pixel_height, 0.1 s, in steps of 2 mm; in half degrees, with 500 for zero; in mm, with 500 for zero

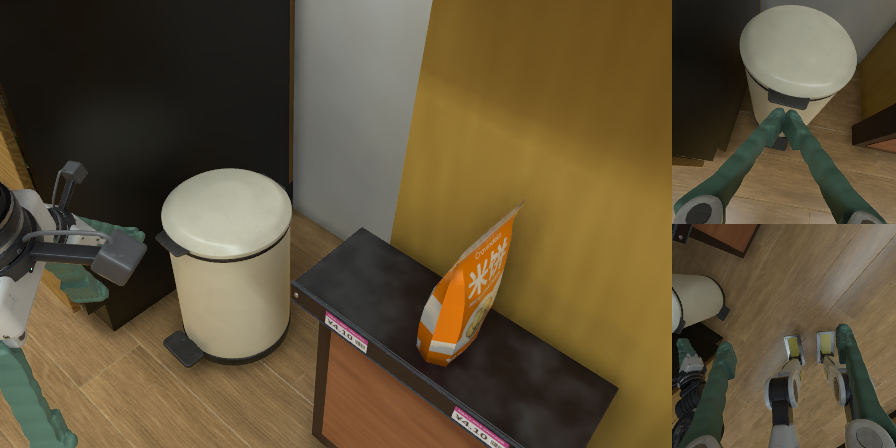R -200 444 282, 8 99 11, 8 10 -99, 124. L -301 728 702, 45 67 59, 80 0 -61, 0. Camera 1142, 4 69 72, 100 -6 0

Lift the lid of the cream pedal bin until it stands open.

R077373338 L134247197
